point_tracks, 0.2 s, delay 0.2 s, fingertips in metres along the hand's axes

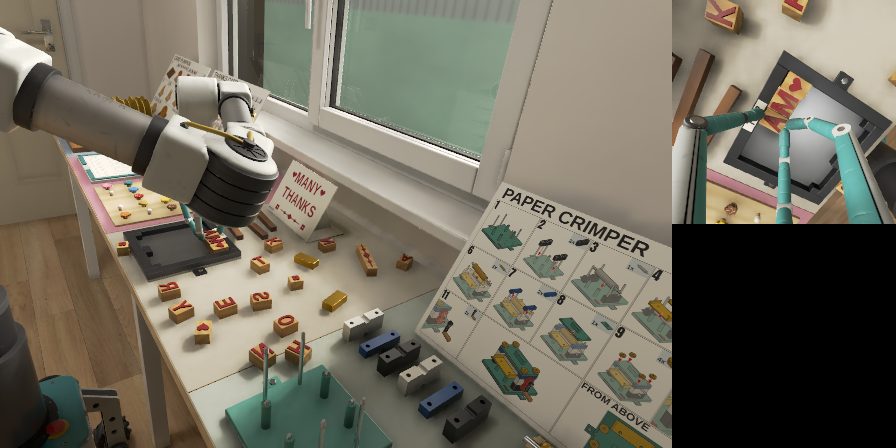R -293 20 944, -9 90 42, -79 19 -58, 23, tips 0 -37 199, 6 5 199, -7 5 199. Base. Camera 495, 9 -89 -44
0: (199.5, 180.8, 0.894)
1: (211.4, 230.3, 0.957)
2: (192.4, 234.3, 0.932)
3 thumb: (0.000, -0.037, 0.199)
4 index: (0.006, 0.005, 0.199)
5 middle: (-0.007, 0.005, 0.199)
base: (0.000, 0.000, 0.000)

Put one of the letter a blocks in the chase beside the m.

0: (199.7, 181.4, 0.894)
1: (216.0, 229.9, 0.963)
2: (187.9, 235.8, 0.926)
3 thumb: (0.000, -0.052, 0.199)
4 index: (0.016, 0.011, 0.198)
5 middle: (-0.018, 0.011, 0.199)
